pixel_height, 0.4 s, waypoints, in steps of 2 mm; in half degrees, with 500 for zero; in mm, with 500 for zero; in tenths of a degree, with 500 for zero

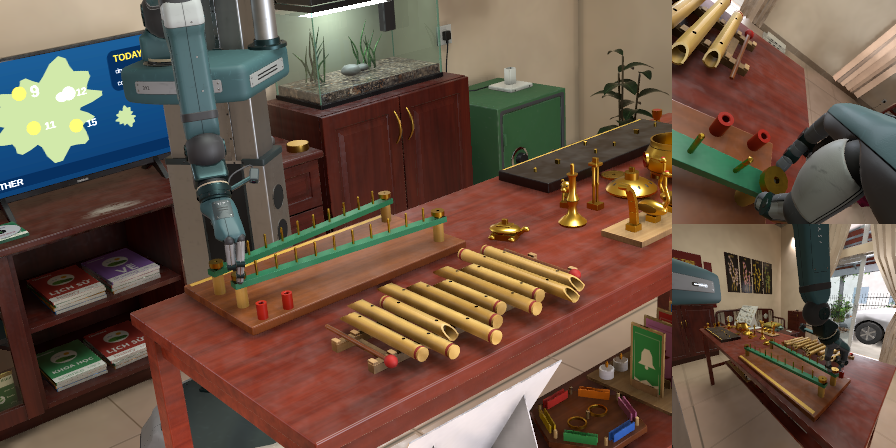R -248 681 1578, 0 100 0, 25 0 -97, 16, tips 17 25 124, 15 68 125, 7 45 69. Base. Camera 1551, -4 36 93, 100 10 0

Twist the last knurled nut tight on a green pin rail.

R237271435500500500491t481507500i516493500m500500499 B500500500
